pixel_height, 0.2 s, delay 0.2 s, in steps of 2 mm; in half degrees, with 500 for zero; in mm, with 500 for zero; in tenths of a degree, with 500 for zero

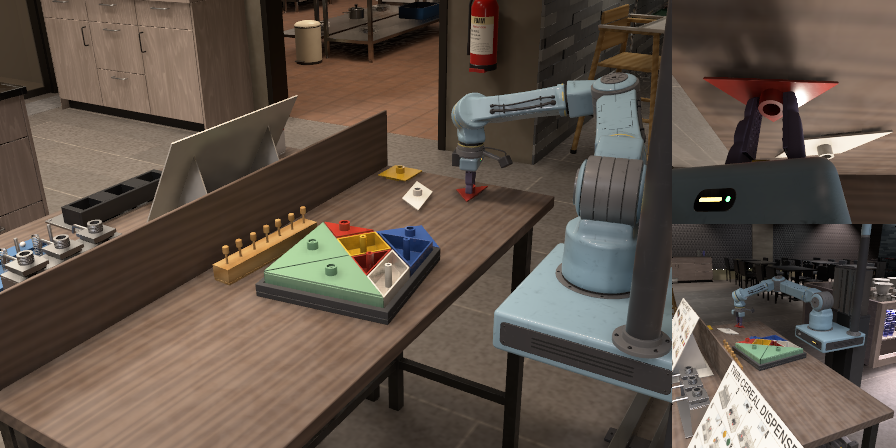R 303 706 1760, 0 100 0, -36 0 -93, 23. Base. Camera 1530, -2 41 91, 100 4 0

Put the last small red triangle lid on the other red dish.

R469186413500500500478 B500500500
